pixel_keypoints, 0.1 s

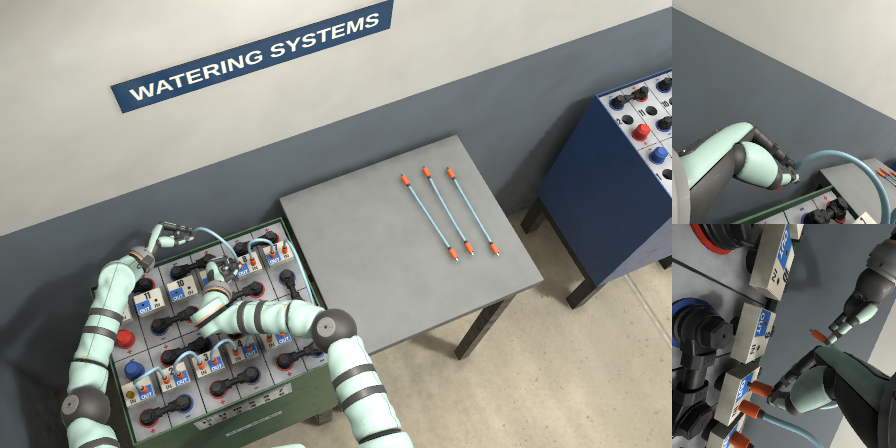R -242 94 1575, 57 -31 76, -72 -64 28, 0, tips 14 30 105, 14 46 105, 6 38 52. L -347 22 1552, 88 -5 47, 27 87 -41, 0, tips 12 -30 106, 14 -46 106, 6 -38 53. Base. Camera 2394, 2 -44 -90

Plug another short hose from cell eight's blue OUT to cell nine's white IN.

R365584503404561503399553503t505542472i509462471m500500500 L303517500355518500353507500t503473488i505527487m500500500 B500500500
